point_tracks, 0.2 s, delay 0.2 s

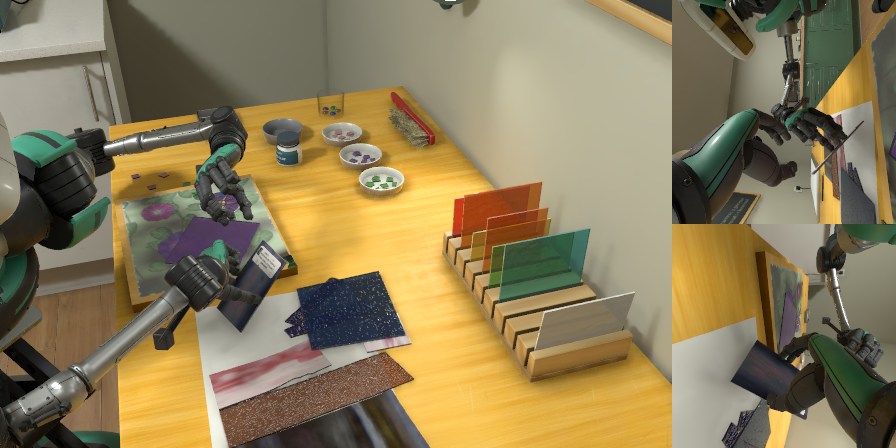R -157 106 1174, 57 30 76, -62 -45 64, 59, tips 15 10 125, 24 83 126, 6 85 125, -10 42 56, -22 41 51. L -170 -16 1185, 54 78 -33, 60 -7 80, 34, tips 15 -23 124, 24 -71 125, 6 -71 125, -10 -40 66, -21 -39 59. Camera 816, -2 -82 -57
0: (189.6, 267.6, 1.082)
1: (254.3, 297.9, 1.148)
2: (229.3, 274.0, 1.199)
3: (0.015, 0.010, 0.125)
4: (0.024, 0.083, 0.126)
5: (0.006, 0.085, 0.125)
6: (-0.010, 0.042, 0.056)
7: (-0.022, 0.041, 0.051)
10: (201.6, 160.7, 1.225)
11: (246.2, 212.4, 1.206)
12: (223.7, 214.4, 1.164)
13: (0.015, -0.023, 0.124)
14: (0.024, -0.071, 0.125)
15: (0.006, -0.071, 0.125)
16: (-0.010, -0.040, 0.066)
17: (-0.021, -0.039, 0.059)

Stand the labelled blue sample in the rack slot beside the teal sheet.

0: (187.9, 285.8, 1.070)
1: (255.0, 295.1, 1.148)
2: (230.5, 277.5, 1.184)
3: (0.016, 0.020, 0.124)
4: (0.023, 0.079, 0.125)
5: (0.006, 0.079, 0.125)
7: (-0.021, 0.041, 0.051)
10: (203.9, 171.9, 1.214)
11: (249.0, 224.1, 1.195)
12: (226.2, 226.6, 1.152)
13: (0.015, -0.022, 0.124)
14: (0.023, -0.071, 0.125)
16: (-0.010, -0.041, 0.065)
